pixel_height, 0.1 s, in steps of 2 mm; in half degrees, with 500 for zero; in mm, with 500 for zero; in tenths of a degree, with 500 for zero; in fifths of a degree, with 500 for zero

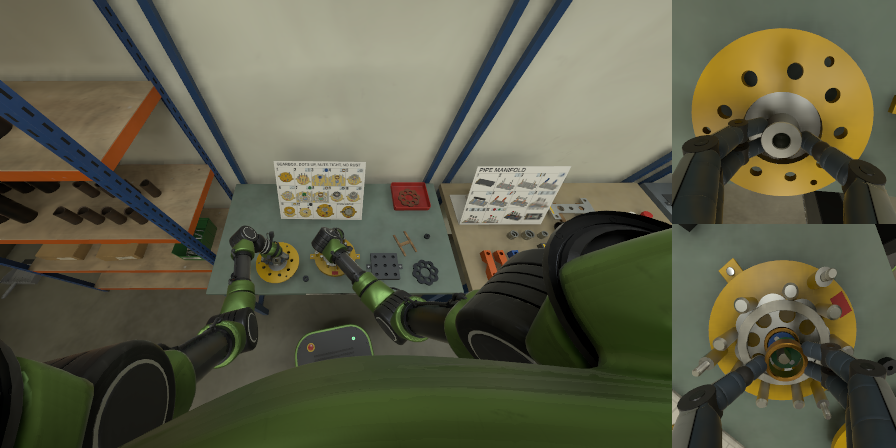R -6 939 397, -1 100 -2, -50 -3 -87, 34, tips 0 -25 144, 12 26 146, -12 26 146. L -263 952 355, 0 100 0, 100 0 1, 30, tips 0 23 144, 12 -25 146, -12 -24 146. Base. Head -11 60. Camera 1827, 0 87 50, 100 0 0

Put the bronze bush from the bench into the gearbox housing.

R334251437500500500485t500532485i500470487m500471489 L276260438500500500485t500467482i500529489m500527489 B500500500
